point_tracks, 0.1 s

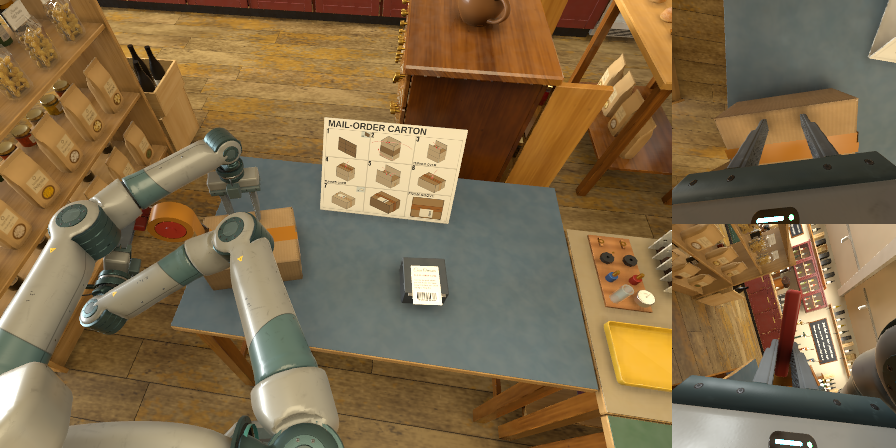R -514 -16 963, -9 -81 58, 40 -57 -72, 22. L -263 -22 1114, 3 63 78, 99 -12 6, 60. Base. Camera 1029, -2 -57 -82
0: (119.3, 257.7, 0.893)
1: (130.3, 221.4, 0.978)
2: (130.7, 211.8, 0.948)
10: (235.2, 186.2, 1.021)
11: (258.6, 213.6, 1.116)
12: (230.9, 216.9, 1.111)
base: (0.000, 0.000, 0.000)

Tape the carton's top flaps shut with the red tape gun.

0: (119.8, 257.8, 0.896)
1: (130.2, 220.4, 0.977)
2: (130.6, 213.1, 0.954)
10: (235.9, 187.7, 1.027)
11: (259.1, 215.0, 1.122)
12: (231.5, 218.3, 1.117)
